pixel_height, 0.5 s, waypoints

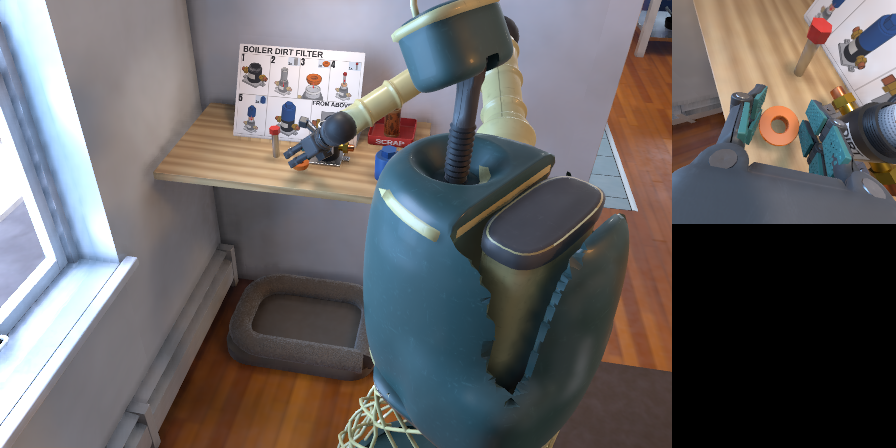R -108 914 1550, -53 67 53, 71 0 70, 53. Base. Camera 987, 0 60 80, 100 0 0

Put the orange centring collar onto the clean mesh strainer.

R306121163505497494490 B500500500
